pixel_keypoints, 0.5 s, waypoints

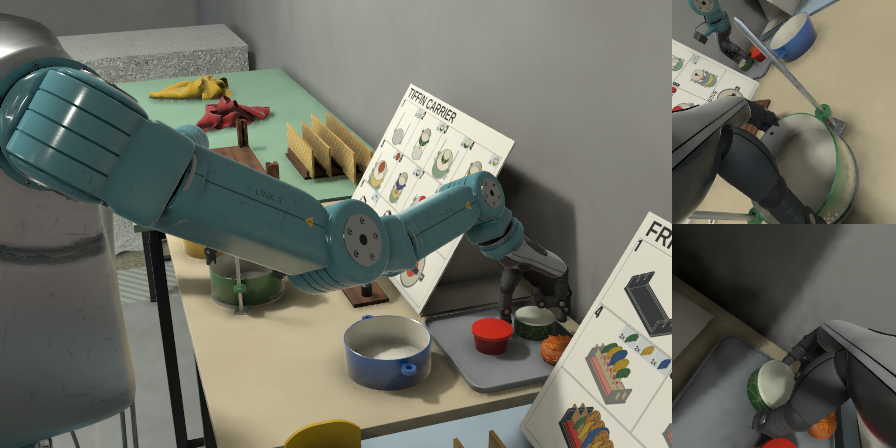R 291 135 1175, 4 92 38, 99 -7 8, 46, tips 15 5 124, 15 88 125, 6 44 74. L -147 71 1326, 4 92 39, -92 -11 37, 96, tips 15 20 119, 22 -110 121, 4 -109 123. Base. Camera 614, -4 -92 -38

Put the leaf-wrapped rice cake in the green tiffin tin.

R701526501683639502709636500t501508500i501490500m500500500 L403435493378531493441544493t499504498i500496498m500496498
